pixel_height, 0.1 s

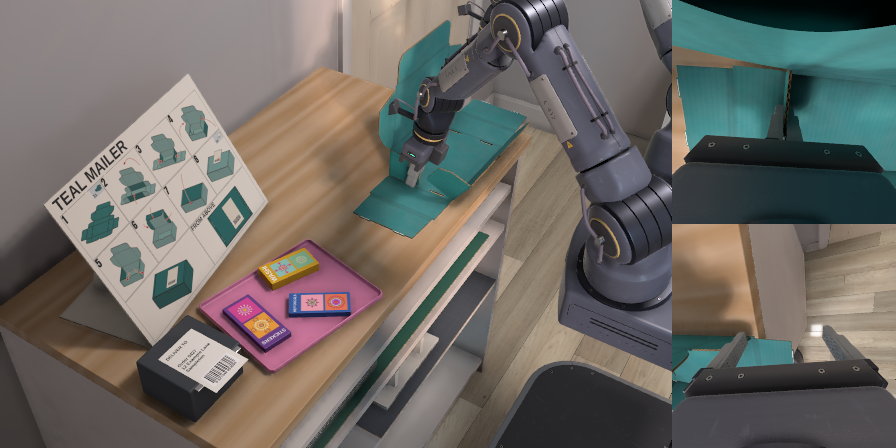R 310 1000 1684, -32 94 -11, 54 27 79, 110. L 155 1023 1343, -18 98 12, 56 0 83, 2. Base. Camera 1040, 0 65 76, 100 0 0

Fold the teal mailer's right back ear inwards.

R465089040502501500500 L412184002500500499498 B500500500
